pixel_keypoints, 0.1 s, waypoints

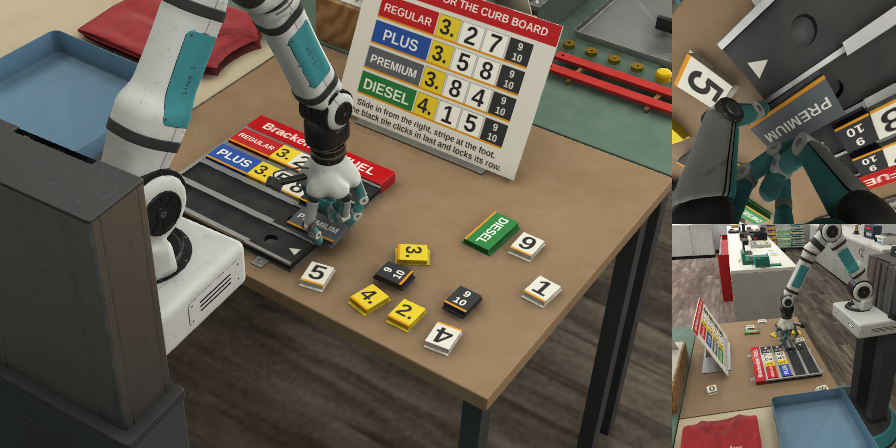R -8 -1 1970, 3 76 65, 57 -55 61, 51, tips 0 -42 149, -20 7 93, 17 23 147, -18 23 147, 13 4 121. Base. Camera 1280, 0 -78 -63

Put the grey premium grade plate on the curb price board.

R492418501484512503503486499t500509498i500500501m499492497r502492497l502500498 B500500500
